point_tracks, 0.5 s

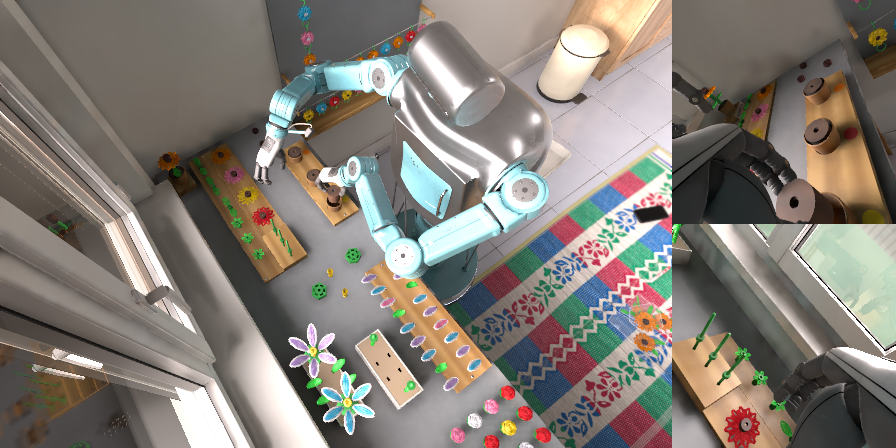R -188 -155 1273, 4 47 88, -66 68 -33, 52, tips 15 13 125, 24 80 125, 7 81 125. L -7 -109 1335, 4 47 88, 90 36 -23, 37, tips 15 -20 124, 24 -72 126, 6 -72 125. Base. Camera 1248, -3 -47 -88
0: (266.1, 147.7, 1.167)
1: (281.7, 164.9, 1.285)
2: (265.2, 179.9, 1.261)
3: (0.015, 0.013, 0.125)
4: (0.024, 0.080, 0.125)
5: (0.007, 0.081, 0.125)
10: (330.9, 167.0, 1.229)
11: (340.8, 192.1, 1.328)
12: (324.7, 186.0, 1.342)
13: (0.015, -0.020, 0.124)
14: (0.024, -0.072, 0.126)
15: (0.006, -0.072, 0.125)
base: (0.000, 0.000, 0.000)

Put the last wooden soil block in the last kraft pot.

0: (266.2, 147.7, 1.167)
1: (281.8, 164.8, 1.285)
2: (265.3, 179.8, 1.261)
5: (0.007, 0.080, 0.125)
10: (331.0, 168.7, 1.236)
11: (338.6, 192.6, 1.338)
12: (326.7, 188.1, 1.347)
13: (0.016, -0.034, 0.122)
14: (0.023, -0.065, 0.124)
15: (0.006, -0.066, 0.124)
